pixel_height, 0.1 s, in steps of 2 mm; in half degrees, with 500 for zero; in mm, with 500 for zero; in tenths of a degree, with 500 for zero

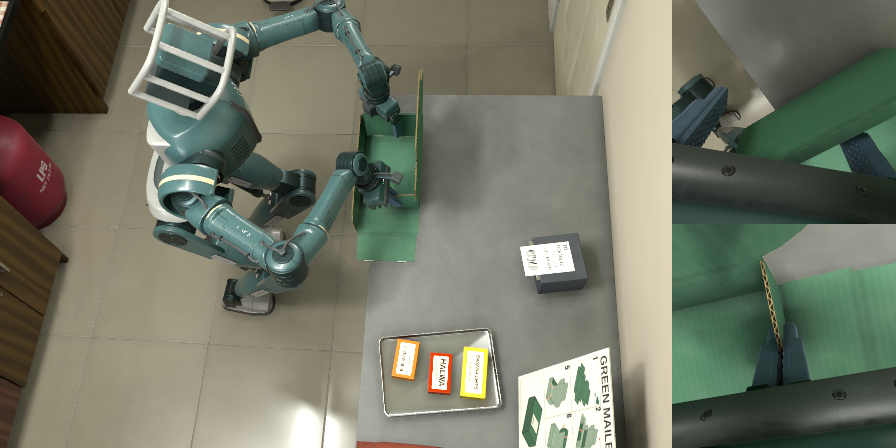R -52 1737 916, 47 88 -4, -8 -1 -100, 2. L -79 1740 1167, 8 100 -1, 64 -5 -77, 103. Base. Camera 2591, -11 89 44, 99 12 0

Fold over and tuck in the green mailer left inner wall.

R395203420499499503498 L391119426502530499465 B500500500
